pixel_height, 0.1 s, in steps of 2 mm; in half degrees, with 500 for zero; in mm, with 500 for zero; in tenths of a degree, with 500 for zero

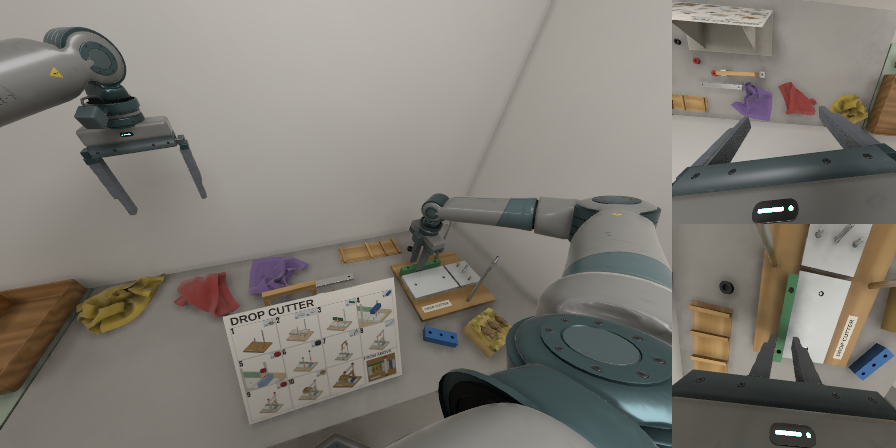R 306 661 553, 0 100 -1, 31 0 -95, 29. L -379 285 423, 0 100 0, -89 0 -46, 128. Base. Camera 1570, 0 65 76, 100 0 0

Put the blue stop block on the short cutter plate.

R419264464500479500540 L168199642500500500500 B500500500
